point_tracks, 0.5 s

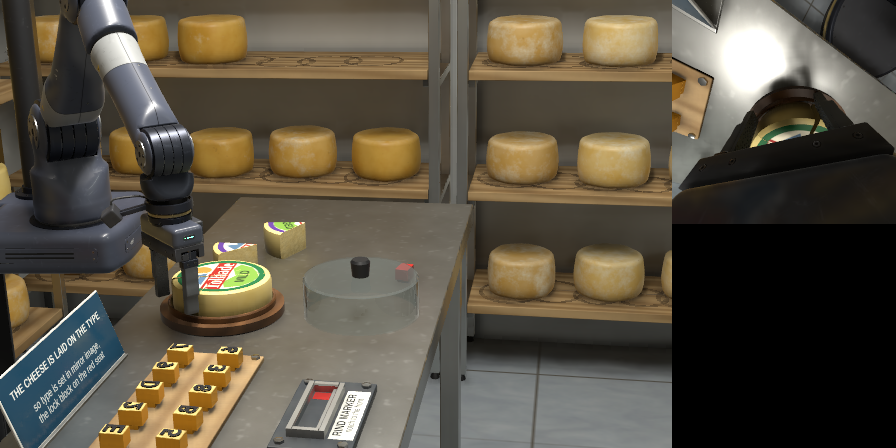R -237 108 1666, 3 95 30, -57 -23 79, 83. Base. Camera 655, -3 -95 -31
0: (169.3, 218.6, 1.629)
1: (191.9, 305.5, 1.625)
2: (159.9, 286.1, 1.706)
base: (0.000, 0.000, 0.000)

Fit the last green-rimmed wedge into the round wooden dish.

0: (164.0, 219.9, 1.625)
1: (186.4, 307.1, 1.621)
2: (155.1, 287.4, 1.702)
